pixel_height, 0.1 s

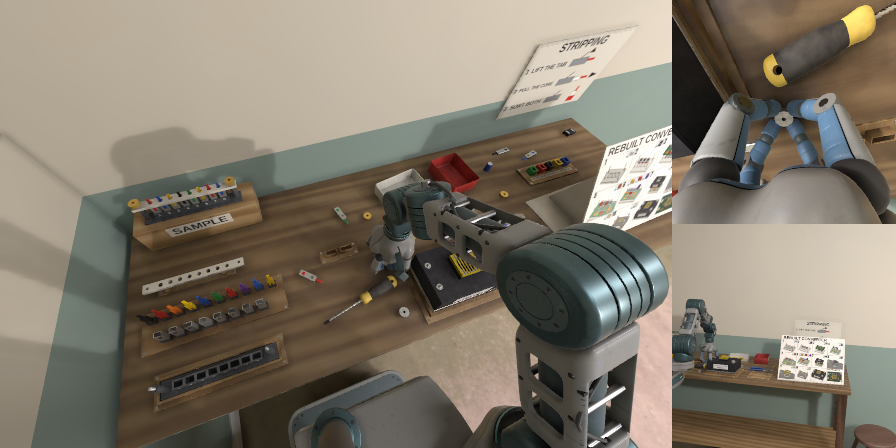R 134 678 307, 0 100 0, -75 0 66, 18, tips 0 -19 157, 19 0 157, 0 18 158, -18 0 157. Base. Head 70 58. Camera 696, 0 85 53, 100 0 0

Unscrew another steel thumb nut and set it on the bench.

R384259024499500500504t500497500i503500500m500503500r497500500 B500500500 E500500
